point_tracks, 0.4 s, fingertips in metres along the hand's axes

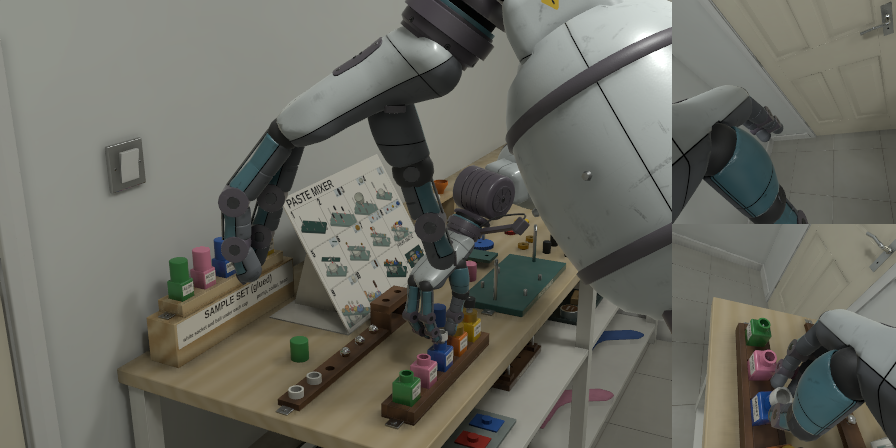R 181 183 1464, 6 96 29, -87 19 -45, 17, tips 21 36 153, 33 74 155, 8 74 154. L 7 19 631, 3 95 31, 100 -2 -4, 119, tips 21 14 152, 30 -130 154, 6 -130 154. Base. Camera 733, -3 -95 -31
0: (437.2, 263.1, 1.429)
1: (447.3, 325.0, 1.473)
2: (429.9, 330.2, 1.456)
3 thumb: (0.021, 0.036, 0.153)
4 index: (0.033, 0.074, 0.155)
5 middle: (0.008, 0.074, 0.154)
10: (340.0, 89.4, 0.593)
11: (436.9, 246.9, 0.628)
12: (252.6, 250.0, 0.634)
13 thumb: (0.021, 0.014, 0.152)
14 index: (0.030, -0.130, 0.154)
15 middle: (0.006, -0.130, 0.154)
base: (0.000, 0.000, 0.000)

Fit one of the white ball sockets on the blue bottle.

0: (437.2, 266.3, 1.431)
1: (446.8, 328.2, 1.474)
2: (430.4, 333.1, 1.458)
3 thumb: (0.021, 0.035, 0.153)
4 index: (0.033, 0.073, 0.155)
5 middle: (0.008, 0.073, 0.154)
10: (340.0, 89.5, 0.593)
11: (436.8, 246.9, 0.628)
12: (252.6, 250.0, 0.634)
